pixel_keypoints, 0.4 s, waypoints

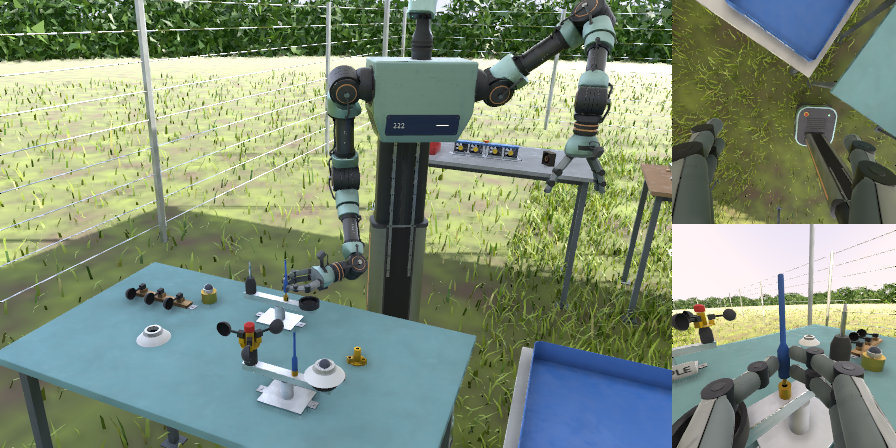R -142 185 1624, -85 20 -48, -52 -33 79, 8, tips 0 -13 145, 12 13 146, -12 12 146. L 654 -100 1485, -2 93 36, -99 2 -10, 126, tips 0 75 145, 12 -74 147, -12 -74 147. Base. Camera 885, 2 -93 -36

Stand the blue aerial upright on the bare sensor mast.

R487582503454598505451594501t500513494i500490496m500490496 L744380500 B500500500
